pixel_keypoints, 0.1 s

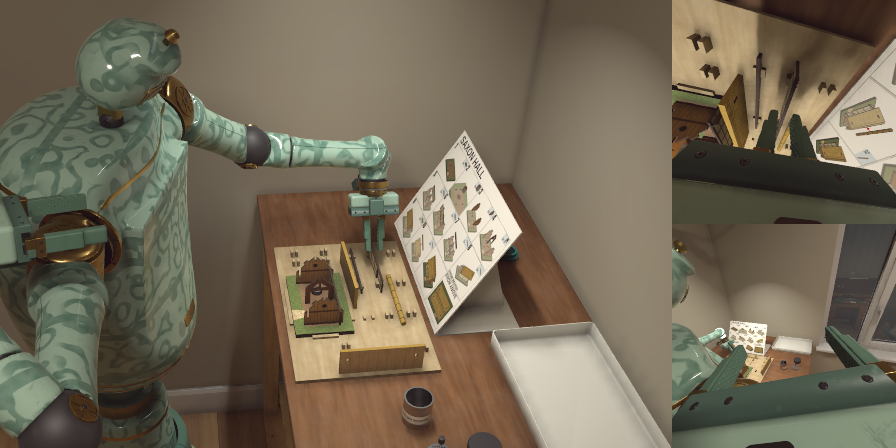R -317 -8 1128, 90 -15 42, 44 35 -82, 110. L 88 49 2060, 3 98 18, 99 -5 15, 18. Base. Camera 1276, 5 -82 -57

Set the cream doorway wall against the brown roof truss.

R153511500 L536462504544537504529539504 B500500500
